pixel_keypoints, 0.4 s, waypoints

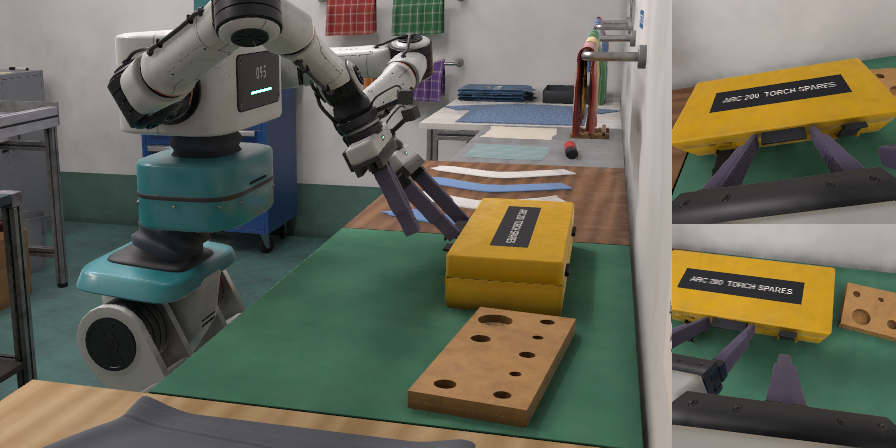R 122 4 1515, 45 87 19, -23 31 -92, 0. L 210 2 1632, 69 73 -3, -28 23 -93, 94. Base. Camera 1265, -1 -97 -23

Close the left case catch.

R541405500574498501572506499 L564415501 B500500500
